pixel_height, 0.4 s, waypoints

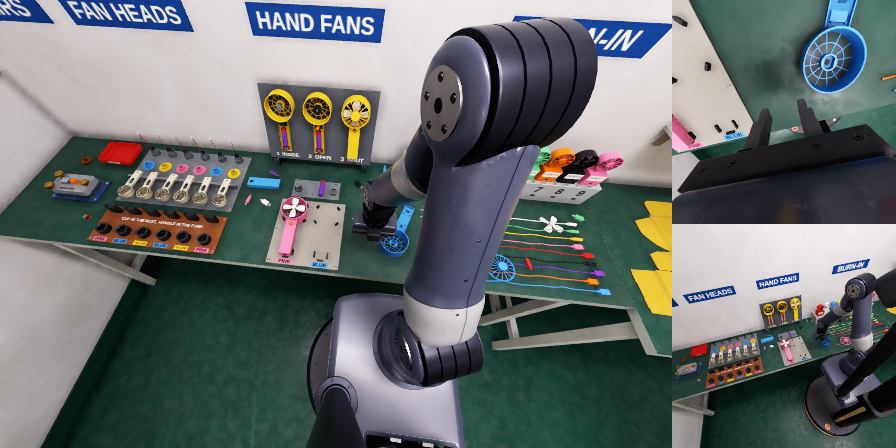R 100 659 322, 0 100 0, 99 0 -12, 39. Base. Camera 743, 0 87 49, 100 0 0

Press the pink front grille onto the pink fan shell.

R418245084500501499500 B500500500
